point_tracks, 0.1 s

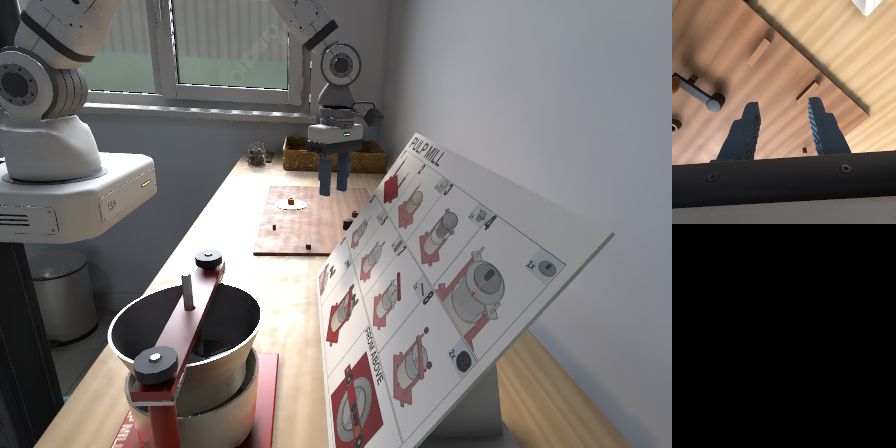R -5 -73 764, -6 93 36, -63 25 -73, 42. Base. Camera 1202, 6 -93 -36
0: (336.0, 124.3, 0.721)
1: (342.2, 183.5, 0.787)
2: (322.3, 189.0, 0.741)
base: (0.000, 0.000, 0.000)

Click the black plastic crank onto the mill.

0: (340.0, 127.1, 0.744)
1: (343.8, 183.8, 0.812)
2: (328.8, 190.3, 0.762)
